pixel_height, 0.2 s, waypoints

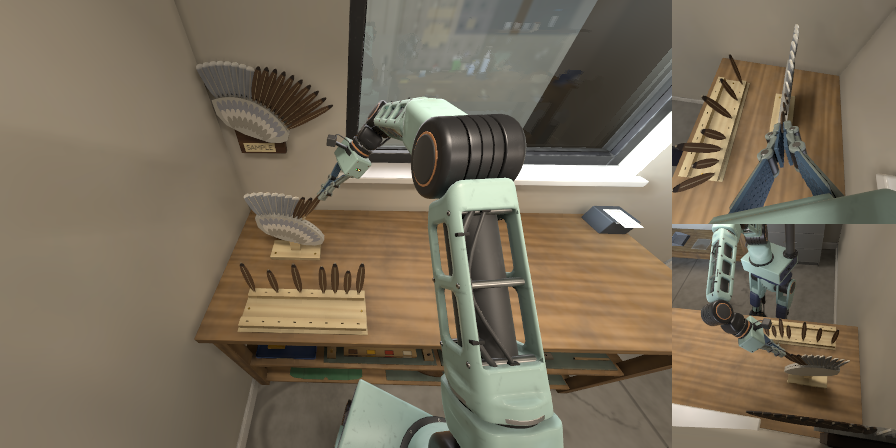R -40 442 580, -57 82 0, -32 -22 92, 2. Base. Head 24 45. Camera 737, 0 71 71, 100 0 0

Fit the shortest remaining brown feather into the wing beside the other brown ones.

R322193294500500500498 B500500500
